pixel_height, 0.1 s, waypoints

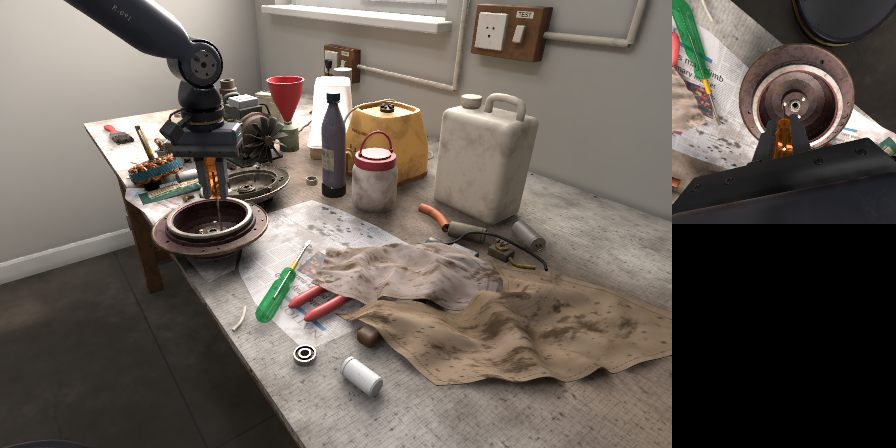R -220 336 715, 0 100 0, -100 0 3, 19. Base. Camera 461, 0 49 87, 100 0 0

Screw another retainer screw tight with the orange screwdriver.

R214187130500466500481 B499500500
